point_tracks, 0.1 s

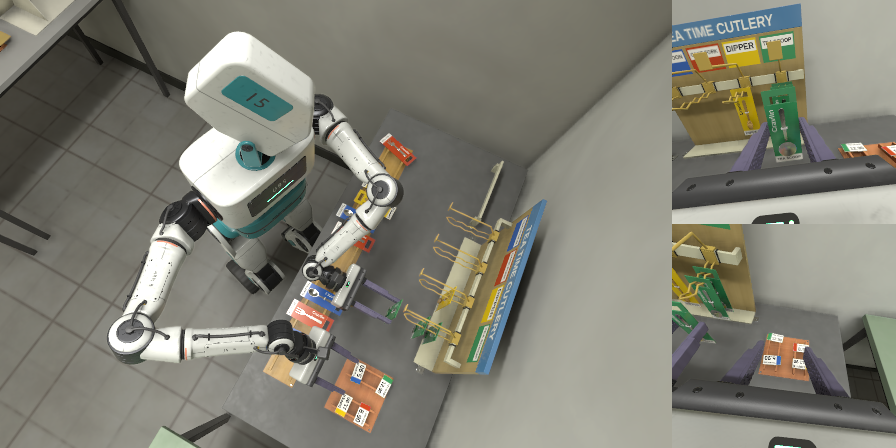R 27 398 1023, 59 55 58, -44 83 -34, 73. L 161 252 1131, 87 49 4, -44 83 -35, 54. Base. Camera 1311, 5 -35 -93
0: (317.1, 357.7, 0.953)
1: (352.9, 356.9, 1.039)
2: (337.5, 390.9, 1.008)
10: (354.4, 289.7, 1.126)
11: (385.1, 321.1, 1.118)
12: (395.2, 298.0, 1.144)
base: (0.000, 0.000, 0.000)

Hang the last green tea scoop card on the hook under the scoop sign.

0: (317.0, 357.6, 0.954)
1: (352.8, 356.9, 1.039)
2: (337.5, 390.8, 1.008)
10: (355.1, 291.6, 1.126)
11: (386.1, 322.6, 1.117)
12: (395.9, 300.3, 1.142)
